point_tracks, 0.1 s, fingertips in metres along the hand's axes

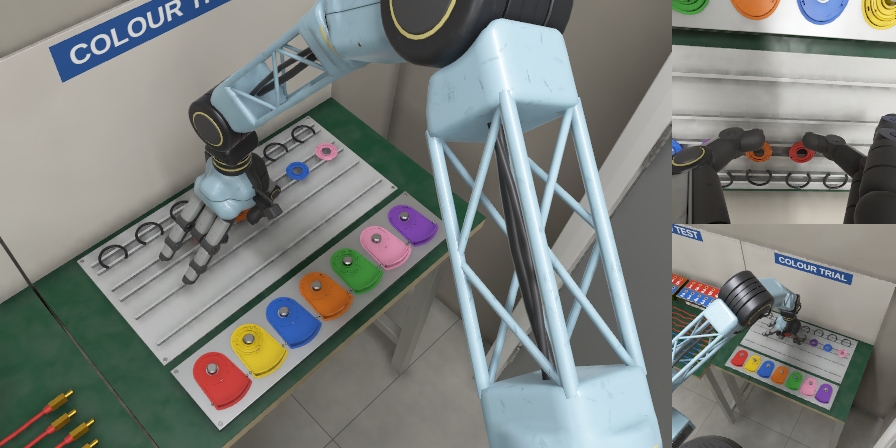R -171 10 1105, -8 59 80, -72 53 -46, 45, tips 0 -35 158, 30 122 159, 0 33 160, -30 124 157. Camera 951, 6 -58 -81
0: (233.2, 184.7, 1.009)
1: (251.2, 219.2, 1.120)
2: (222.0, 238.8, 1.090)
3 thumb: (0.000, -0.035, 0.158)
4 index: (0.030, 0.122, 0.159)
5 middle: (0.000, 0.033, 0.160)
6 ring: (-0.030, 0.124, 0.157)

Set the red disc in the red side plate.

0: (205.1, 182.9, 1.019)
1: (225.6, 216.8, 1.130)
2: (196.1, 236.3, 1.101)
4 index: (0.030, 0.125, 0.157)
5 middle: (0.000, 0.032, 0.160)
